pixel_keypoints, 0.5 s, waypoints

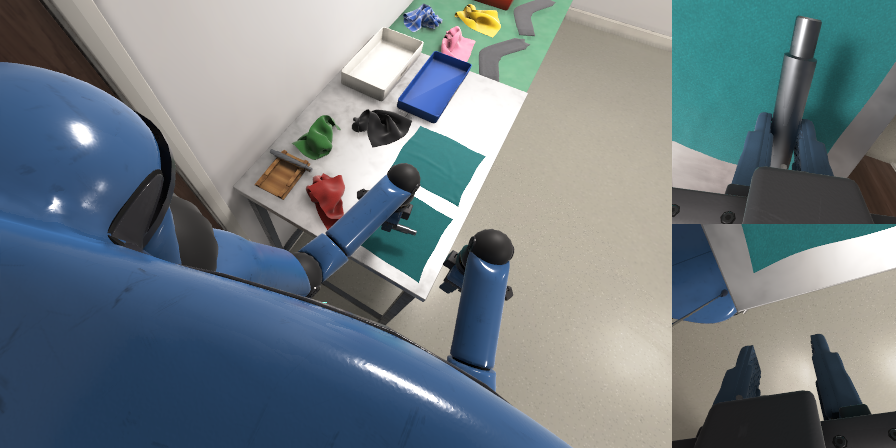R 300 146 783, 0 44 90, 61 -71 35, 45. L 153 -2 884, 0 44 90, -36 84 -41, 22. Base. Head 30 64. Camera 861, 0 -44 -90

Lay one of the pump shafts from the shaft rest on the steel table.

R630561507607597505618568506 L564480521555511525558504514
